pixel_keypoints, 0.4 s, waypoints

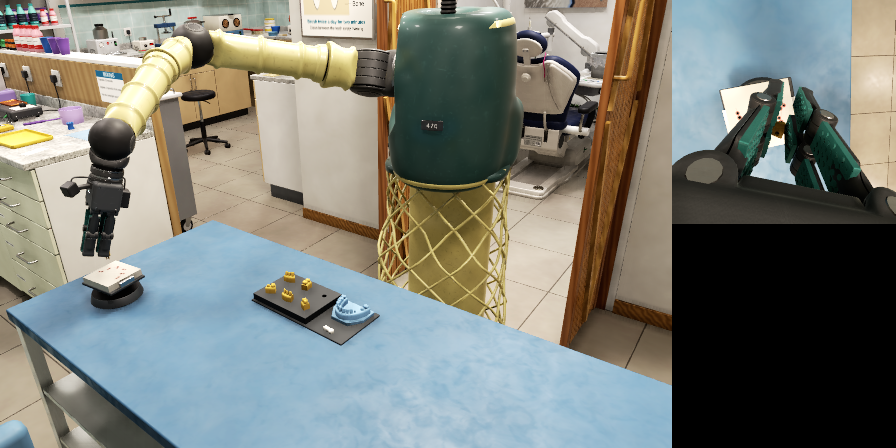R -507 47 1123, -25 94 23, -53 -33 78, 14. Camera 611, -4 -91 -42

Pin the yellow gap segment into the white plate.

R268459506261542509259535504
